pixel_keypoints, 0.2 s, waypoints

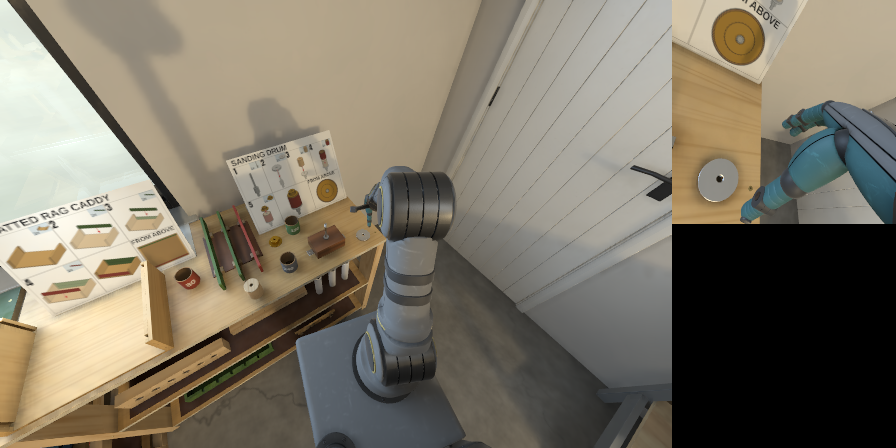R 118 -37 817, 0 64 77, 3 -77 64, 81, tips 13 -10 103, 20 89 104, 5 89 105. Base. Camera 726, 0 -64 -77

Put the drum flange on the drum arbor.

R534456531531505533529479523t500505501i500492501m500495500 B500500500
